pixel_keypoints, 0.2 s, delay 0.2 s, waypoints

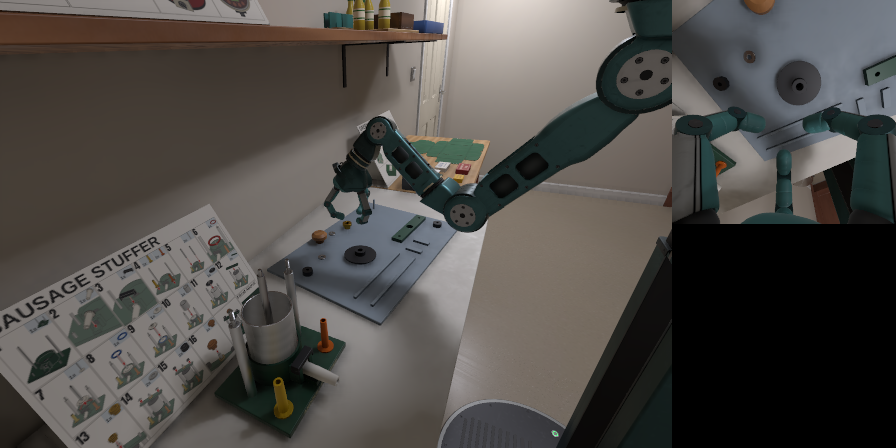R 48 -13 880, 4 88 47, 100 -1 -7, 46, tips 0 -32 137, 27 16 136, -27 16 136. Base. Camera 1414, -5 -88 -47

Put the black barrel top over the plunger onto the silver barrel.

R522461575509517574535518567t500500500i500500500m500500500 B500500500
